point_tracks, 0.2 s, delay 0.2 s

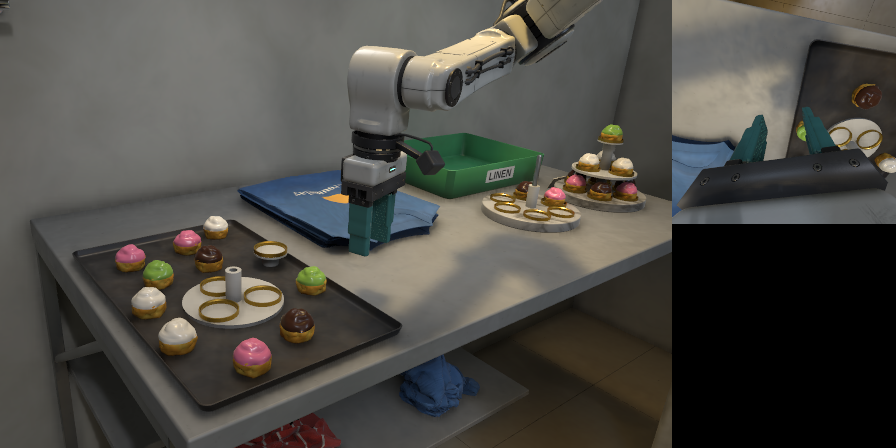R 48 21 830, -5 93 36, -54 28 -79, 50. Base. Camera 410, 5 -93 -36
0: (375.4, 155.6, 0.787)
1: (381.1, 230.7, 0.858)
2: (356.5, 245.8, 0.802)
base: (0.000, 0.000, 0.000)

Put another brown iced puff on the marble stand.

0: (318.2, 182.6, 0.707)
1: (328.5, 263.0, 0.779)
2: (299.0, 282.5, 0.722)
